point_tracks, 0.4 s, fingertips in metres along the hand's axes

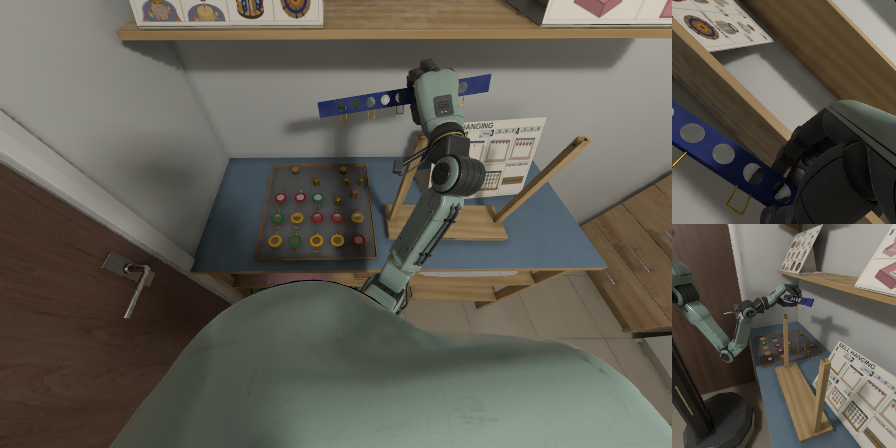R 192 -314 542, 3 -55 84, -16 -83 -54, 30, tips 20 30 148, 30 80 150, 8 80 149, -14 51 67. Base. Camera 1550, 0 -54 -84
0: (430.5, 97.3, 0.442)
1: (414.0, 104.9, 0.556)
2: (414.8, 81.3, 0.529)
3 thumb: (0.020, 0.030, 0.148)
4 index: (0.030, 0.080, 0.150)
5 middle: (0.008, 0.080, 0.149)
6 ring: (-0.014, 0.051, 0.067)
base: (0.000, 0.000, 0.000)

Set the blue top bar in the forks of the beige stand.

0: (490.4, 102.9, 0.420)
1: (459.8, 99.7, 0.523)
2: (464.0, 82.0, 0.501)
3 thumb: (0.022, 0.055, 0.141)
4 index: (0.029, 0.067, 0.146)
5 middle: (0.007, 0.069, 0.145)
